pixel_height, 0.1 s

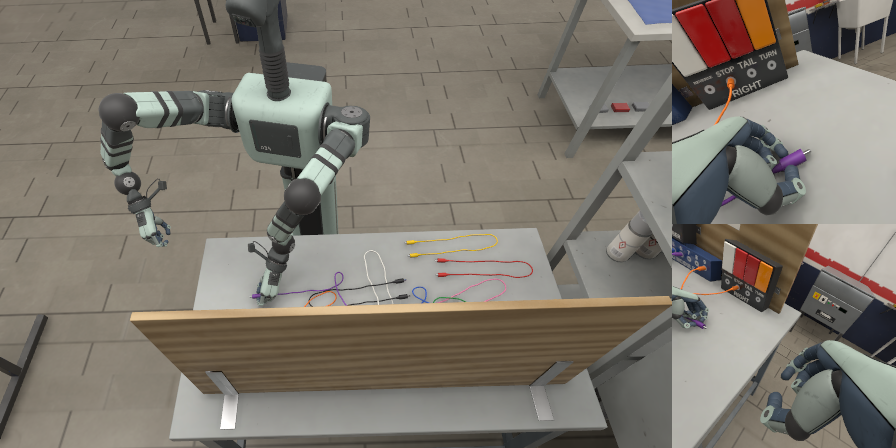R -544 1093 750, 42 91 1, 3 0 -100, 10, tips 14 24 91, 15 55 92, 5 37 63, -9 34 56. L -282 1245 626, -51 86 -5, -10 -1 99, 5, tips 15 -27 91, 15 -52 92, 5 -36 62, -8 -33 55. Base. Camera 1247, -2 81 59, 100 3 0

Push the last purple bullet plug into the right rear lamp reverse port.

R168238154500500500501t500499500i500500500m500500501r500500500 L257296000500500500501t500500500i500500500m500500500r500500500 B500500500
